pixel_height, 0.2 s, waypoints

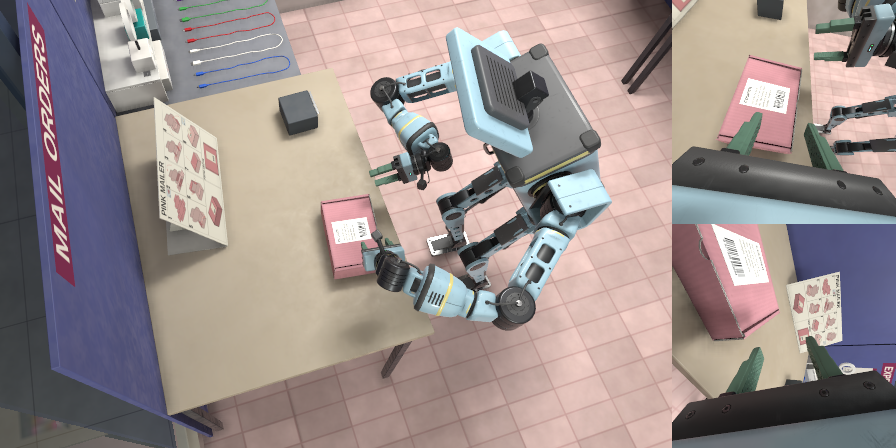R 169 1531 876, -92 34 -17, -34 -94 -6, 60. L 155 1489 631, -13 70 70, 98 0 18, 60. Base. Camera 1682, 2 91 42, 100 -3 0

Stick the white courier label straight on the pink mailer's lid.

R373160179500501500500 L374244192500500501500 B501500500
